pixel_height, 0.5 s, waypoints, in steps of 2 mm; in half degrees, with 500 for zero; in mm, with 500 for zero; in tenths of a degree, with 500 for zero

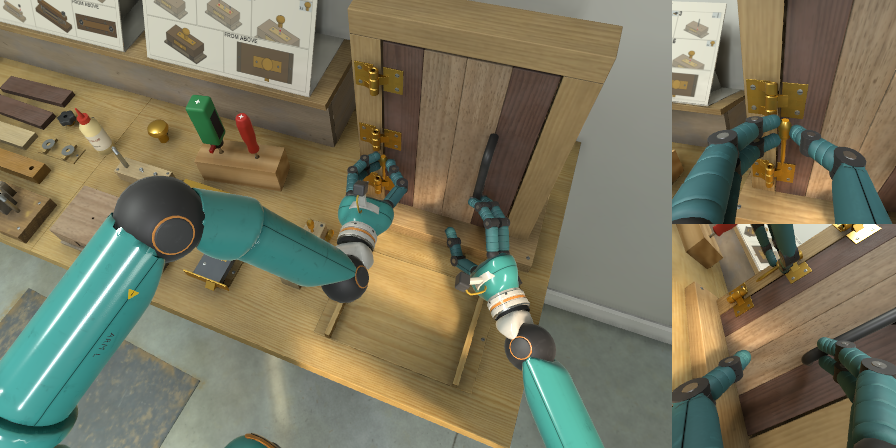R 153 747 442, -28 -3 96, 44 -89 10, 74, tips 0 -46 146, 12 44 146, -12 47 147. L 13 689 528, 28 9 96, 96 -2 -28, 9, tips 0 14 145, 12 -12 147, -12 -11 147. Base. Camera 1714, -8 86 51, 100 10 0

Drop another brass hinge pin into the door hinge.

R464219483499500500498i500534495m500462491 L375162501502500501491t500496499i500505498m500503499 B500500500
